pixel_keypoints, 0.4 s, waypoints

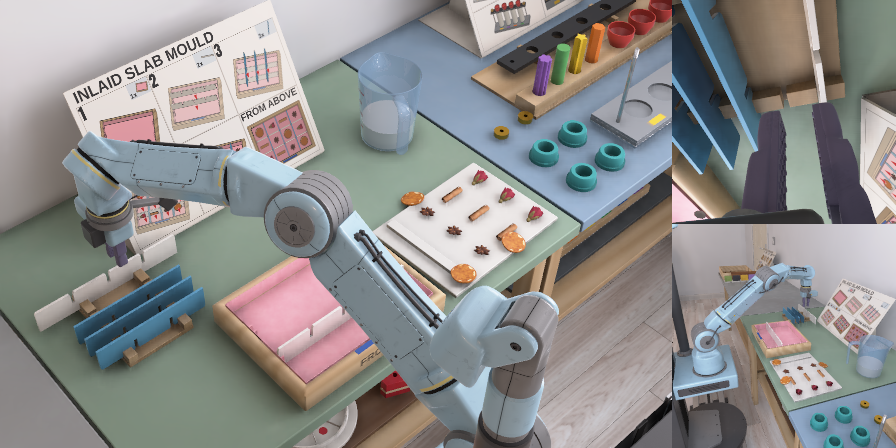R -342 51 1542, -1 70 71, -65 -54 53, 16. Base. Camera 2014, 0 -70 -71

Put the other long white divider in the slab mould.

R262504533 B500500500
